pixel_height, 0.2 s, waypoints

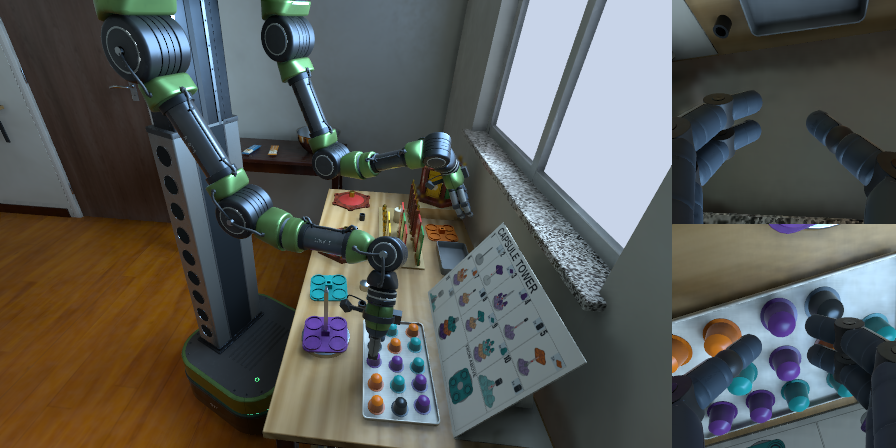R 108 652 530, 3 99 14, 24 -14 96, 31, tips 0 -24 146, 12 23 147, -12 23 146. L 411 509 922, 47 87 -19, 38 0 93, 31, tips 0 24 146, 12 -23 147, -12 -23 147. Base. Camera 722, 1 53 85, 100 -3 0

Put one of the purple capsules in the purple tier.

R375344068500500499501t500499500i500500500m500500500 L465209213500500500501t500500500i500500500m500500500 B500500500
